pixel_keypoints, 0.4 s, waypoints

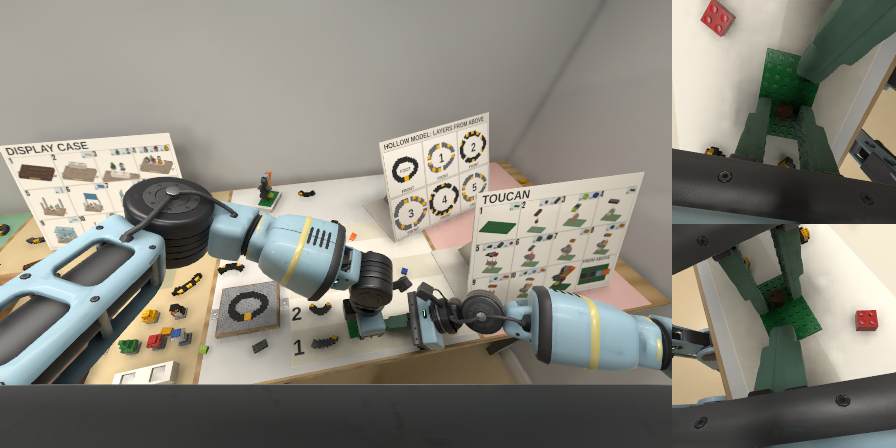R 112 237 554, -80 35 50, 10 -74 67, 0. L 60 234 556, -1 67 74, 17 73 -66, 25. Base. Head 0 48. Camera 588, 0 -67 -74

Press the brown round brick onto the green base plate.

R597638506547657507546644507 L529613489526660492522632492 B500500500 E503500
